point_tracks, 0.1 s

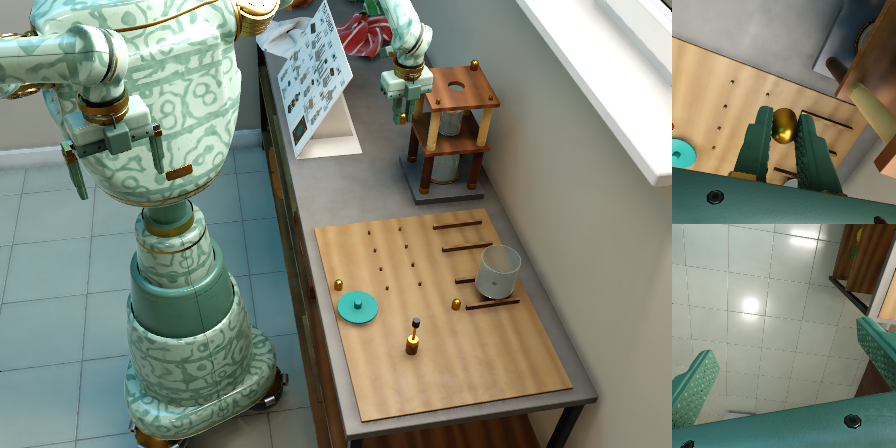R -328 -72 1107, -3 72 69, 85 -35 40, 110. L 157 -253 1718, -3 72 69, 94 -21 26, 19. Base. Camera 1314, 3 -71 -70
0: (105.1, 111.1, 1.024)
1: (77.9, 190.2, 1.081)
2: (160.3, 162.7, 1.133)
10: (406.6, 72.4, 1.635)
11: (409.0, 114.8, 1.723)
12: (393.8, 117.6, 1.713)
base: (0.000, 0.000, 0.000)

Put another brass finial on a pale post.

0: (105.0, 111.2, 1.024)
1: (77.8, 190.2, 1.081)
2: (160.2, 162.7, 1.133)
10: (415.7, 49.1, 1.638)
11: (415.4, 92.5, 1.726)
12: (405.1, 95.4, 1.716)
